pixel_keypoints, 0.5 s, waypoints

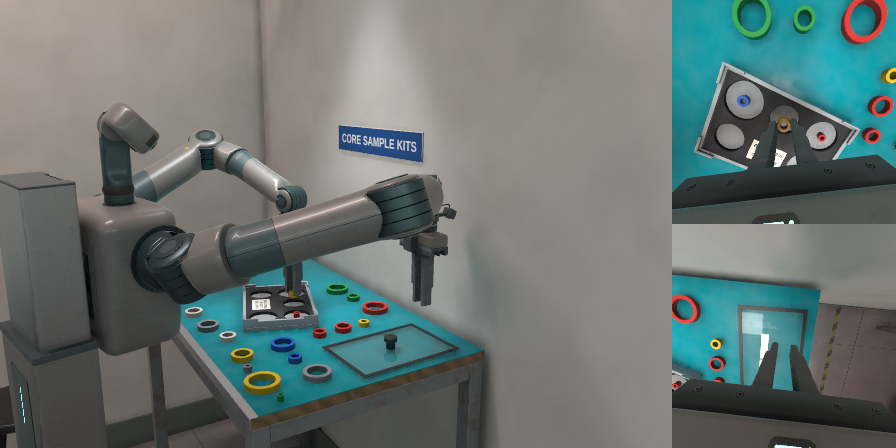R 203 175 1401, 1 97 22, 45 20 -87, 22. L -121 185 1676, 1 97 22, 68 16 -71, 25. Camera 612, -1 -98 -22

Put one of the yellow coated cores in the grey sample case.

R585536500 L456545502461608505453603500
